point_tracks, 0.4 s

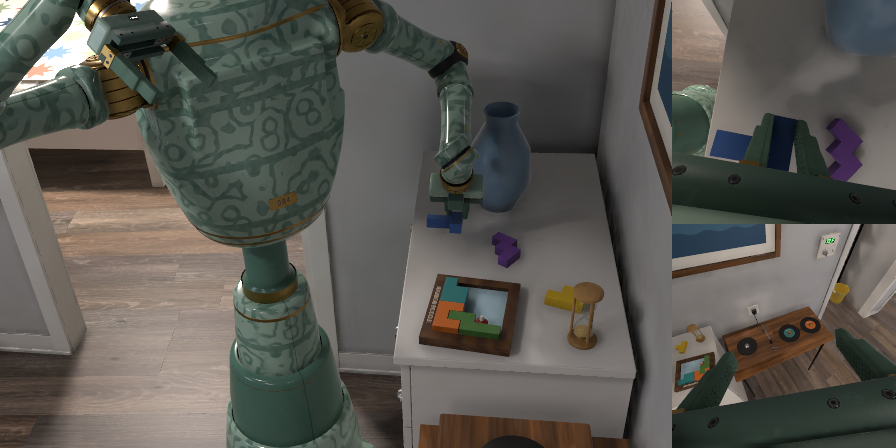R -209 -187 1096, 71 69 -15, -48 32 -82, 110. L 269 -26 1819, 14 52 84, 98 5 -19, 24. Base. Camera 1118, -7 -82 -57
0: (118.9, 24.6, 1.113)
1: (208.4, 75.1, 1.149)
2: (146.7, 92.3, 1.043)
10: (455.7, 180.8, 1.718)
11: (466.3, 211.9, 1.815)
12: (446.3, 211.0, 1.823)
base: (0.000, 0.000, 0.000)

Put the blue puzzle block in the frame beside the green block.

0: (118.9, 24.8, 1.113)
1: (208.3, 75.4, 1.149)
2: (146.6, 92.7, 1.042)
10: (477.6, 191.0, 1.642)
11: (482.2, 232.7, 1.725)
12: (472.0, 231.9, 1.729)
